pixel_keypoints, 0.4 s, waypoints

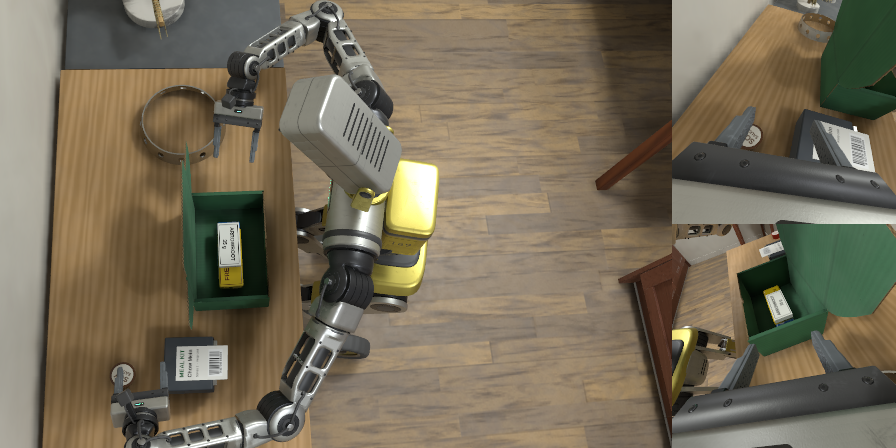R -242 -165 1612, -15 95 27, -99 -13 -8, 74. L -415 315 1445, -21 -60 77, 98 -9 19, 77. Base. Camera 1650, 12 -32 -94

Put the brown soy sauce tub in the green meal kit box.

R404321500 L289794556308723552265739553 B500500500
